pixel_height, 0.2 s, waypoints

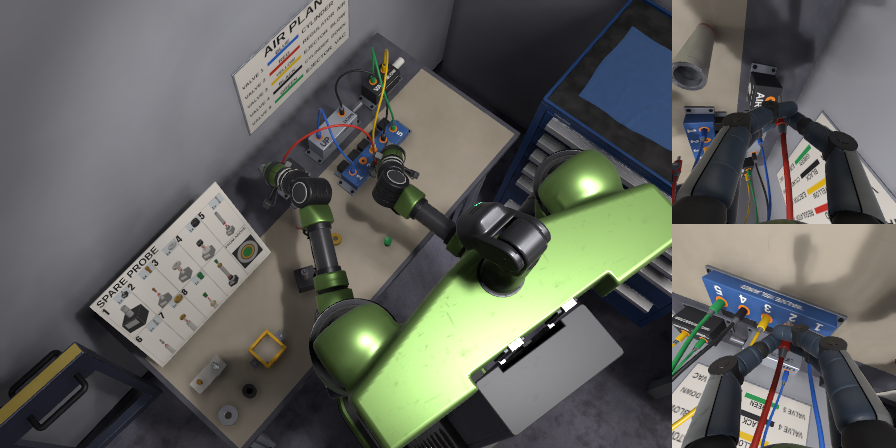R 78 1748 839, -20 88 42, -38 32 -86, 0, tips 0 -11 145, 12 -3 142, -12 12 147. L -195 1675 763, -20 89 41, -83 -37 41, 0, tips 0 8 143, 12 5 140, -12 -13 147. Base. Camera 1862, -2 94 35, 100 2 0

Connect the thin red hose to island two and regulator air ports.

R369156104498507513500t500511495i500497499m500480489 L279166151511497477500t500472482i500513491m500536478 B500500500
